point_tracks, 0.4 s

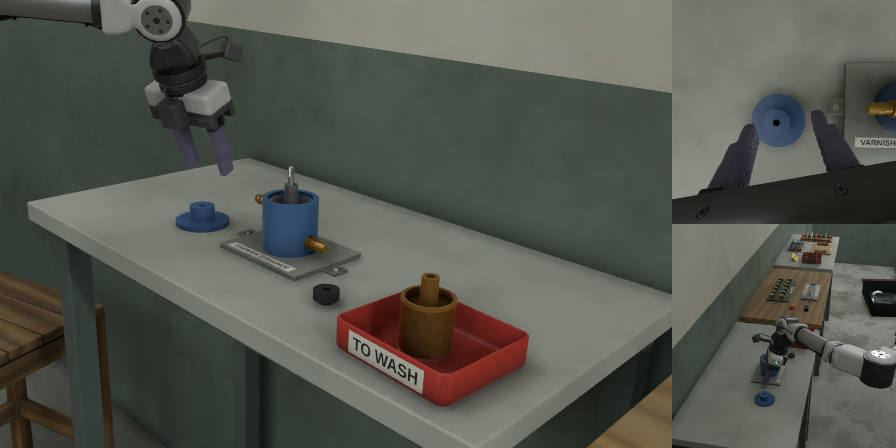R -180 -88 1070, 16 79 59, 84 21 -50, 52. Camera 1241, 4 -94 -34
0: (183.6, 83.9, 0.999)
1: (188.0, 156.3, 1.088)
2: (226.7, 164.8, 1.052)

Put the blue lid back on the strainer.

0: (178.2, 100.5, 1.015)
1: (180.6, 170.6, 1.103)
2: (220.0, 179.2, 1.070)
